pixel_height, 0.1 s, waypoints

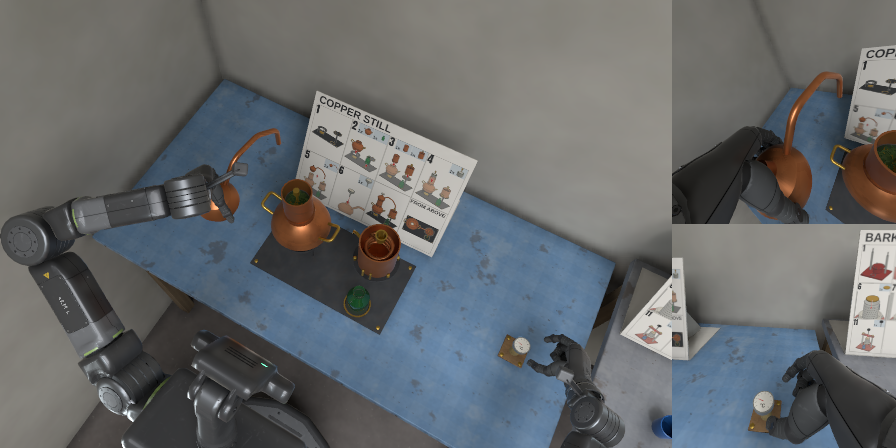R 461 1188 252, -43 82 38, 67 0 75, 34, tips 15 13 124, 15 81 125, 7 43 74, -10 40 66, -22 39 59. L -244 1018 546, 22 97 0, 42 -9 -90, 83, tips 15 6 125, 21 -92 125, 4 -91 125, -13 -89 122, -27 -89 109. Base. Camera 1294, 0 90 43, 100 0 0

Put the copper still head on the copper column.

R540350106500500500501t500500500i500500500m500500499r500500499l500500500 L232199295500530500485t499459501i500524500m500515498r501505500l500500500 B500500500
